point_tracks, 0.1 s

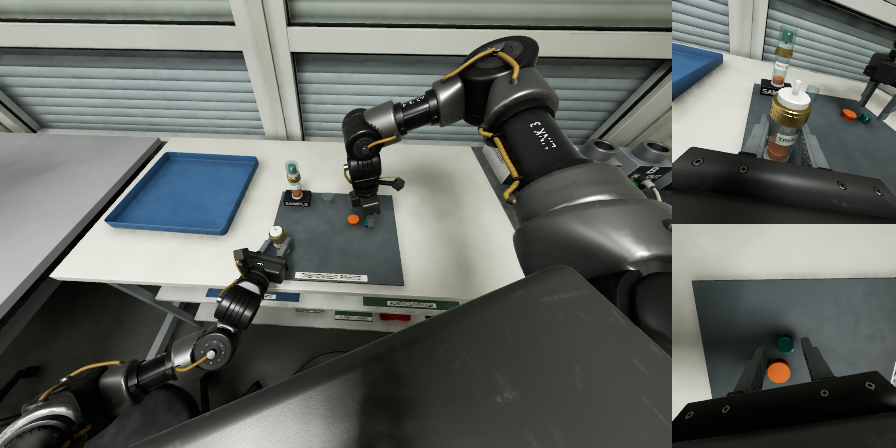R 101 -23 695, 17 57 81, 17 79 -59, 47. L -158 46 631, 23 -63 74, 97 18 -15, 36. Head -20 53. Camera 1391, 0 -60 -80
0: (365.1, 188.8, 0.599)
1: (364.8, 207.4, 0.715)
2: (370.4, 223.9, 0.676)
10: (258.2, 273.5, 0.543)
11: (288.3, 241.4, 0.627)
12: (269.5, 237.6, 0.635)
head: (-0.352, 0.921)

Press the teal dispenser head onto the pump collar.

0: (365.2, 189.1, 0.601)
1: (365.0, 207.8, 0.717)
2: (370.3, 224.3, 0.677)
10: (258.3, 273.5, 0.543)
11: (282.4, 240.3, 0.630)
12: (275.4, 238.9, 0.634)
head: (-0.350, 0.921)
